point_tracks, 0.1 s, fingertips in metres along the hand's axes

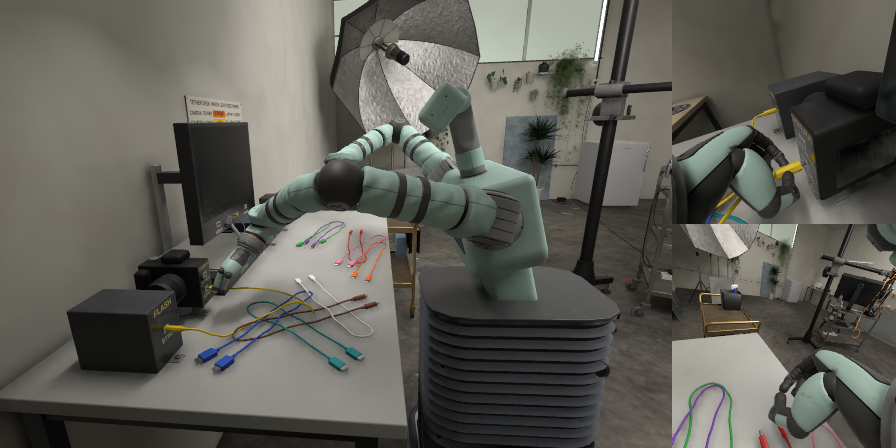R 54 -103 1379, -22 72 66, 88 -15 45, 0, tips 15 32 90, 15 47 92, 5 36 63. L -272 153 819, -51 82 25, 4 -27 96, 1, tips 14 -29 91, 16 -46 92, 5 -38 53. Base. Camera 423, -2 -96 -27
0: (357.2, 170.6, 1.300)
1: (346.8, 196.4, 1.375)
2: (351.3, 195.8, 1.384)
3 thumb: (0.015, 0.032, 0.090)
4 index: (0.015, 0.047, 0.092)
5 middle: (0.005, 0.036, 0.063)
10: (238.8, 247.9, 0.789)
11: (217.0, 288.5, 0.829)
12: (213.8, 292.5, 0.809)
13 thumb: (0.014, -0.029, 0.091)
14 index: (0.016, -0.046, 0.092)
15 middle: (0.005, -0.038, 0.053)
base: (0.000, 0.000, 0.000)

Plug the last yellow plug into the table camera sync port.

0: (357.1, 170.6, 1.300)
1: (346.8, 196.5, 1.374)
2: (351.2, 195.9, 1.384)
4 index: (0.016, 0.047, 0.092)
10: (238.4, 248.1, 0.789)
11: (216.5, 288.7, 0.828)
12: (213.4, 292.7, 0.809)
13 thumb: (0.018, -0.051, 0.075)
14 index: (0.021, -0.025, 0.074)
15 middle: (0.005, -0.037, 0.053)
